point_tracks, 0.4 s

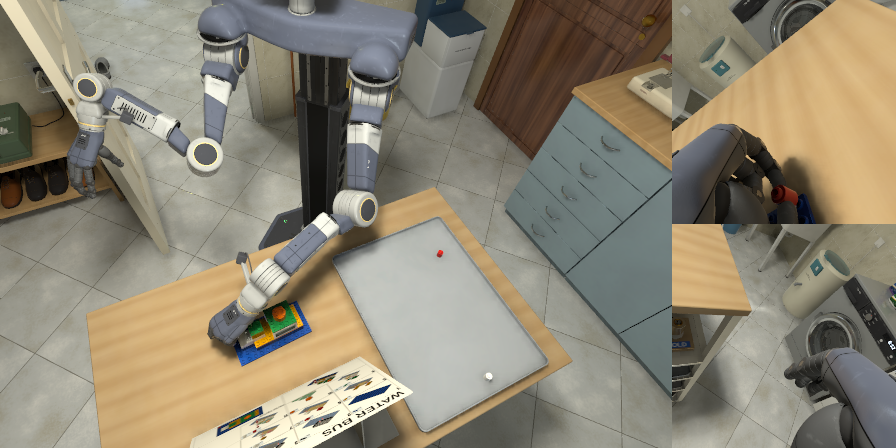R -624 -123 1042, -4 57 82, -36 76 -55, 96, tips 15 -12 123, 21 106 124, 4 106 125, -13 107 122, -28 104 102. L -265 274 972, -8 60 80, 85 -37 36, 4, tips 18 -33 106, 18 -59 108, 6 -45 63, -10 -43 56, -22 -42 51. Base. Camera 1845, 4 -57 -82
0: (82.2, 144.6, 0.943)
1: (118.6, 163.0, 1.073)
2: (89.3, 192.8, 1.010)
3: (0.015, -0.012, 0.123)
4: (0.021, 0.106, 0.124)
5: (0.004, 0.106, 0.125)
6: (-0.013, 0.107, 0.122)
7: (-0.028, 0.104, 0.102)
10: (222.6, 311.9, 0.876)
11: (234.4, 329.2, 0.977)
12: (225.5, 333.6, 0.968)
13: (0.018, -0.033, 0.106)
14: (0.018, -0.059, 0.108)
15: (0.006, -0.045, 0.063)
16: (-0.010, -0.043, 0.056)
17: (-0.022, -0.042, 0.051)
base: (0.000, 0.000, 0.000)

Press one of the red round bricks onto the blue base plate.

0: (82.1, 144.8, 0.943)
1: (118.5, 163.1, 1.073)
2: (89.2, 192.9, 1.010)
10: (222.8, 312.5, 0.879)
11: (233.8, 330.1, 0.978)
12: (226.3, 333.9, 0.971)
13: (0.019, -0.041, 0.101)
14: (0.020, -0.049, 0.103)
17: (-0.021, -0.042, 0.052)
